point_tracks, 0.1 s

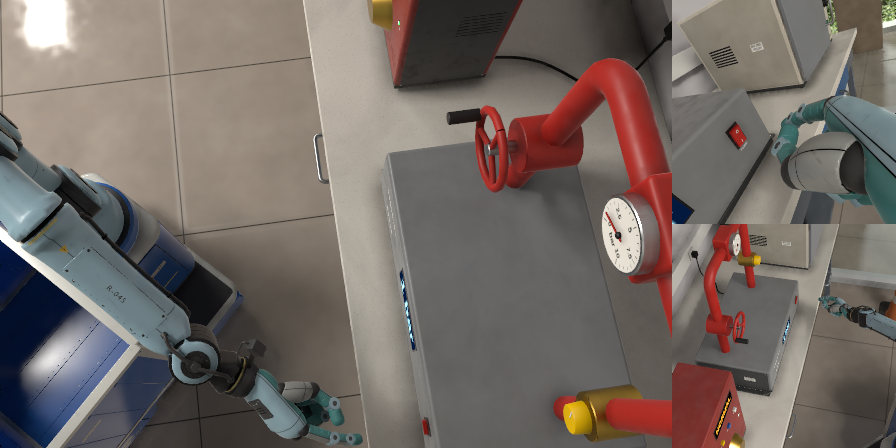R 3 292 1078, 78 -7 62, 27 93 -24, 0, tips 39 93 112, 34 131 145, 6 48 76, -11 45 70, -26 45 64. Camera 2093, 1 -25 -97
0: (277.7, 412.8, 1.004)
1: (335.2, 388.7, 1.080)
2: (338.4, 400.4, 1.076)
3: (0.039, 0.093, 0.112)
4: (0.034, 0.131, 0.145)
5: (0.006, 0.048, 0.076)
6: (-0.011, 0.045, 0.070)
7: (-0.026, 0.045, 0.064)

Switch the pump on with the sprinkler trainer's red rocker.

done
